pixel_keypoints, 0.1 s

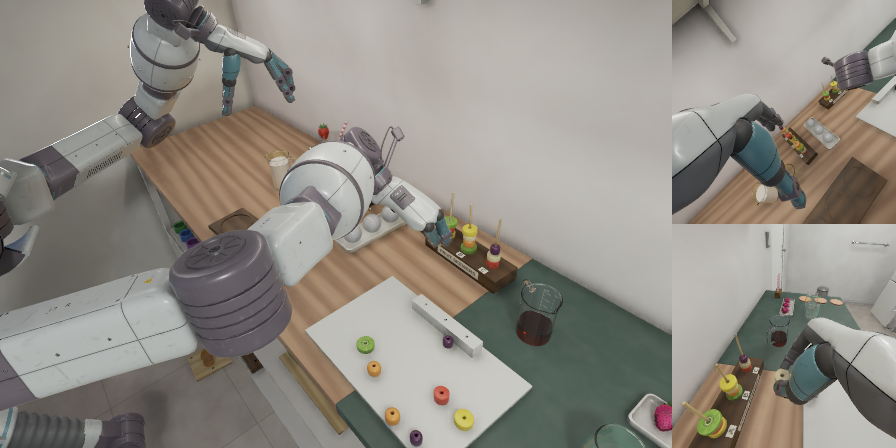R 214 26 939, 50 54 68, 46 49 -74, 9, tips 22 37 153, 24 77 155, 9 56 79. L -174 -274 990, 11 79 60, -94 28 -20, 119, tips 22 14 152, 30 -130 154, 6 -130 154. Base. Camera 756, -11 -79 -60

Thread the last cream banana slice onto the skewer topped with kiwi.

R584433525601478520608485528t504525492i504477491m500500500 L410233500391326500452305500 B500500500
